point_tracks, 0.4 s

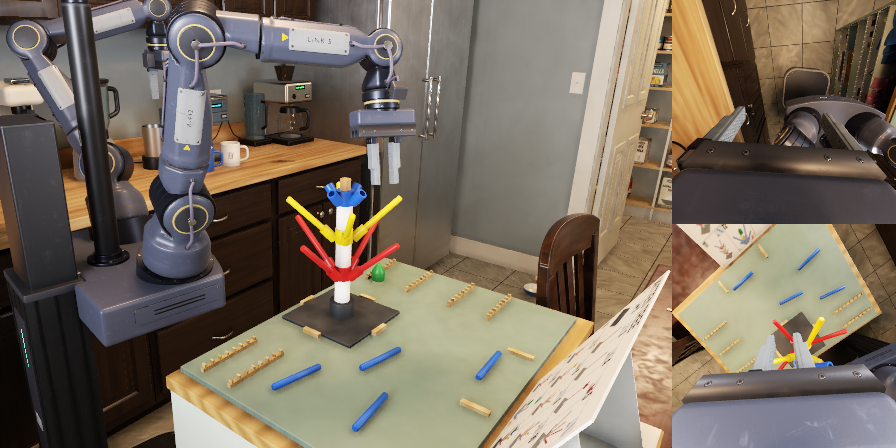R 88 -84 979, 5 99 11, -94 8 -32, 26. L -464 -344 1461, -2 94 33, 67 26 -70, 110. Base. Camera 580, 2 -94 -33
0: (381.0, 109.6, 0.966)
1: (395.2, 176.2, 0.986)
2: (372.2, 177.6, 0.972)
10: (159.6, 49.2, 1.421)
11: (174.5, 98.2, 1.416)
12: (153.1, 93.5, 1.507)
base: (0.000, 0.000, 0.000)

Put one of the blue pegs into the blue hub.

0: (418.0, 141.3, 0.921)
1: (426.4, 209.0, 0.958)
2: (401.3, 209.4, 0.953)
10: (159.9, 49.2, 1.421)
11: (174.7, 98.2, 1.416)
12: (153.2, 93.5, 1.507)
